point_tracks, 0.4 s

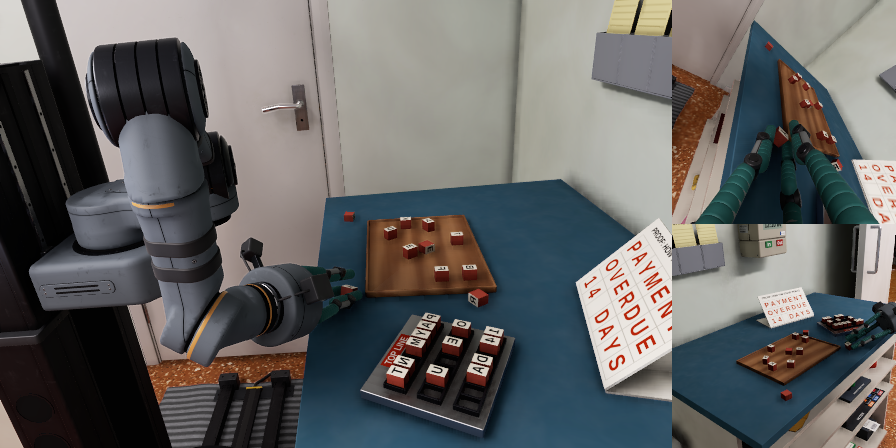R 15 101 758, 53 -1 85, 11 -99 -8, 26. Base. Camera 424, -9 -91 -39
0: (300.0, 297.2, 0.656)
1: (343.0, 300.3, 0.760)
2: (346.2, 272.3, 0.756)
base: (0.000, 0.000, 0.000)

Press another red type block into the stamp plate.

0: (300.8, 299.2, 0.658)
1: (344.4, 294.7, 0.761)
2: (345.8, 282.4, 0.759)
